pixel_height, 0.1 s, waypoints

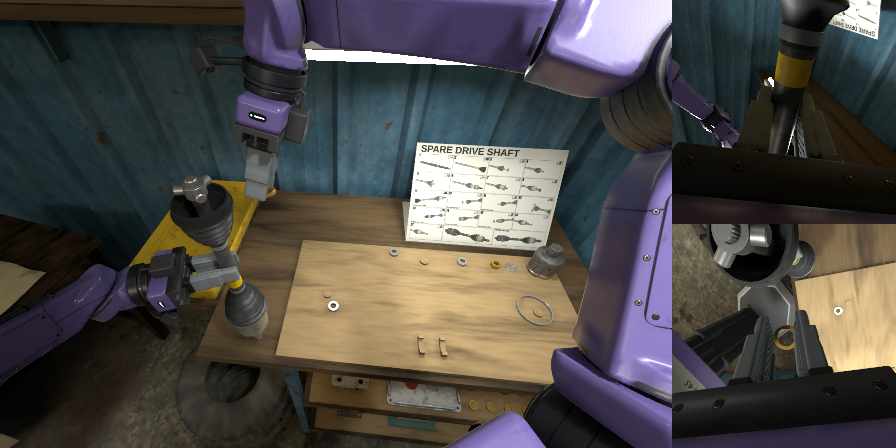R -104 252 329, -26 95 -15, 10 18 98, 23. L -184 424 319, 97 -1 25, -25 -1 97, 25. Base. Head -23 45. Camera 713, 0 71 71, 100 0 0

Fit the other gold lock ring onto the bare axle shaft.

R213152519514452525478 L230265290500501500490 B500500500 E505500
